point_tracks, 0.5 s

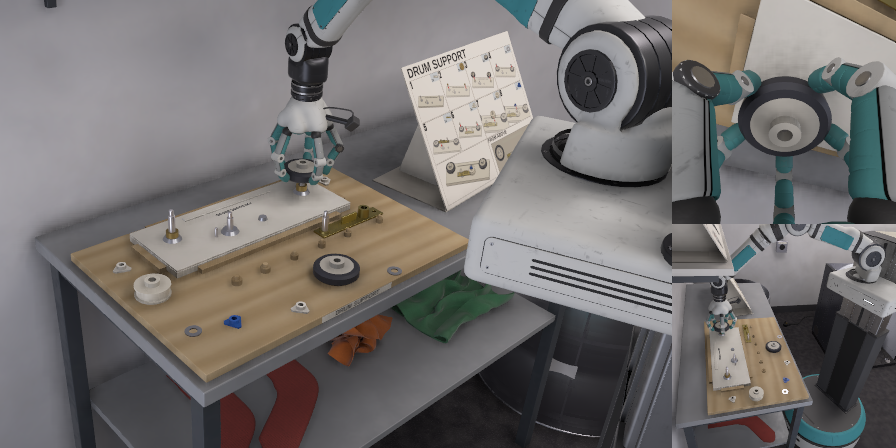R -65 -109 1518, -7 87 50, -98 3 -19, 73, tips 0 -44 146, 43 -14 146, 27 37 146, -26 36 146, -42 -14 146. Base. Camera 748, 7 -86 -50
0: (304.8, 109.8, 1.459)
1: (325.4, 166.8, 1.527)
2: (278.2, 167.6, 1.510)
3: (0.000, -0.044, 0.146)
4: (0.043, -0.014, 0.146)
5: (0.027, 0.037, 0.146)
6: (-0.026, 0.036, 0.146)
7: (-0.042, -0.014, 0.146)
base: (0.000, 0.000, 0.000)

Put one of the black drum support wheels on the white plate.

0: (304.6, 116.2, 1.466)
1: (321.4, 172.7, 1.533)
2: (281.7, 173.5, 1.518)
3: (0.000, -0.030, 0.142)
4: (0.025, -0.007, 0.141)
5: (0.015, 0.021, 0.140)
6: (-0.015, 0.020, 0.140)
7: (-0.024, -0.008, 0.141)
